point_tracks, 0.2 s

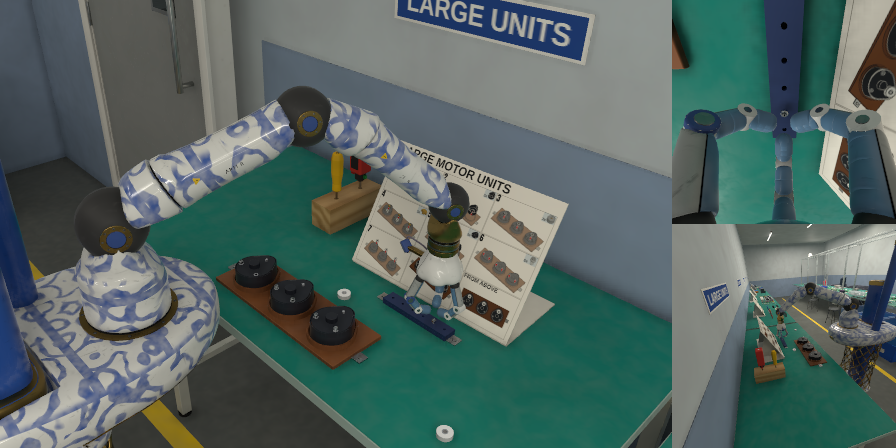R 198 176 1322, -3 86 52, 98 -9 20, 16, tips 0 -16 132, 14 8 132, -14 8 132. Base. Camera 871, 1 -86 -51
0: (439.9, 261.4, 1.260)
1: (425.0, 311.7, 1.318)
2: (442.0, 309.6, 1.326)
3: (0.000, -0.016, 0.132)
4: (0.014, 0.008, 0.132)
5: (-0.014, 0.008, 0.132)
base: (0.000, 0.000, 0.000)

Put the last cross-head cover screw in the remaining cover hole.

0: (439.6, 261.3, 1.261)
1: (424.9, 311.5, 1.319)
2: (441.9, 309.3, 1.327)
